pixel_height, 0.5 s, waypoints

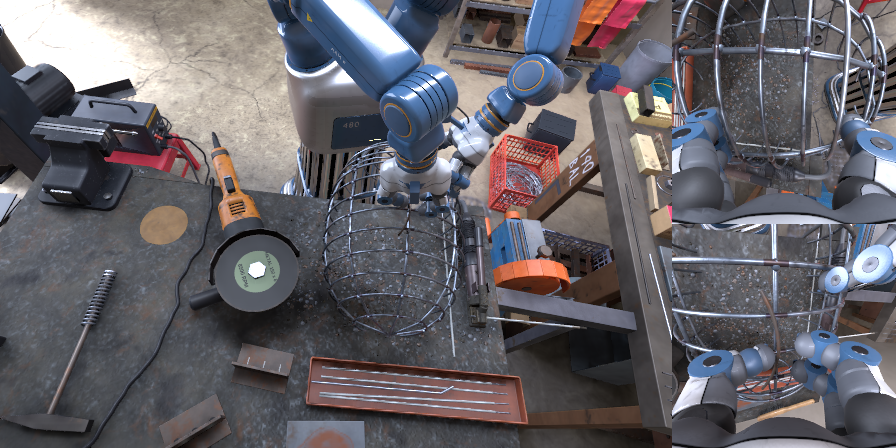R 177 499 344, 24 97 1, 96 -24 -13, 16, tips 0 -20 108, 15 19 109, -15 18 109. L 254 544 463, -50 85 -18, -1 20 98, 103, tips 0 63 116, 15 -63 118, -15 -62 117. Camera 739, 7 86 50, 100 -8 0

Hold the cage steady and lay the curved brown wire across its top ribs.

R412202235501500500508t500492505i500501500m500501500 L438166196500500500505t500503500i500497500m500497500
